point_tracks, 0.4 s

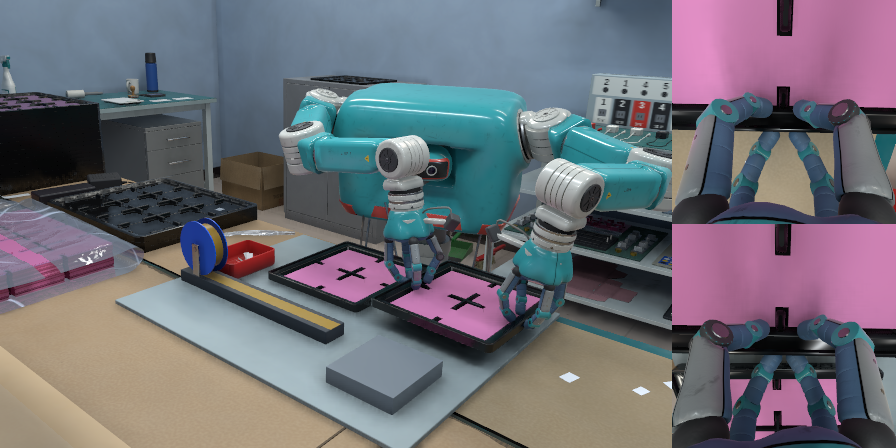R 134 96 1064, 10 97 20, -99 12 -6, 24, tips 0 -26 123, 24 0 123, 0 12 123, -12 0 123. L 292 142 937, -15 90 42, -8 -43 90, 21, tips 0 20 123, 22 0 122, 0 -15 123, -16 0 123. Base. Camera 1219, 2 -95 -31
0: (406.0, 210.7, 1.040)
1: (423.9, 276.4, 1.065)
2: (399.1, 279.5, 1.063)
3: (0.000, -0.026, 0.123)
4: (0.024, 0.000, 0.123)
5: (0.000, 0.012, 0.123)
6: (-0.012, 0.000, 0.123)
10: (548.2, 246.4, 0.888)
11: (520.2, 307.6, 0.956)
12: (529.8, 322.8, 0.919)
13: (0.000, 0.020, 0.123)
14: (0.022, 0.000, 0.122)
15: (0.000, -0.015, 0.123)
16: (-0.016, 0.000, 0.123)
base: (0.000, 0.000, 0.000)

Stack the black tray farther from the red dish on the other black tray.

0: (388.7, 189.8, 1.055)
1: (402.7, 255.5, 1.080)
2: (386.5, 257.5, 1.078)
3: (0.000, -0.018, 0.120)
4: (0.013, 0.000, 0.118)
5: (0.000, 0.001, 0.117)
6: (-0.001, 0.000, 0.117)
10: (525.4, 220.3, 0.903)
11: (501.2, 284.8, 0.965)
12: (506.7, 293.8, 0.941)
13: (0.000, 0.012, 0.119)
14: (0.014, 0.001, 0.119)
15: (0.000, -0.006, 0.118)
16: (-0.003, 0.001, 0.116)
